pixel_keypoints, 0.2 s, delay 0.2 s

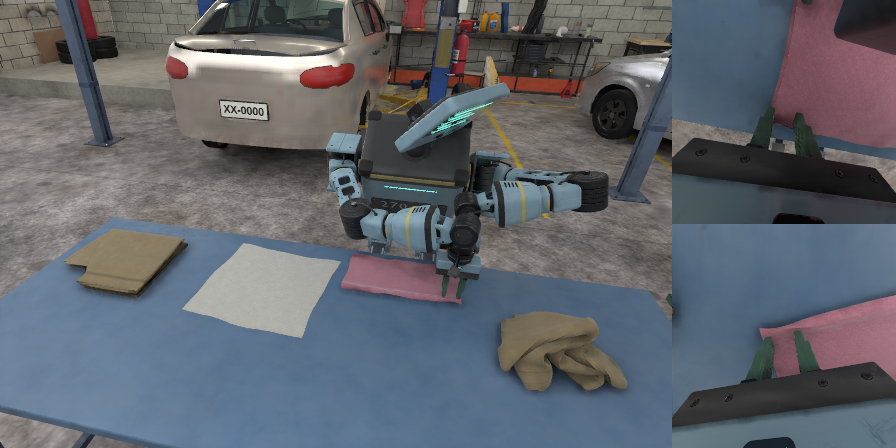R 324 193 1143, -3 85 52, -98 -13 16, 29. L 362 131 1247, -2 85 52, -98 -12 16, 27. Base. Camera 1588, 2 -86 -51

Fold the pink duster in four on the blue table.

R622555505622608505608605504 L622518505607566504623569504 B500500500
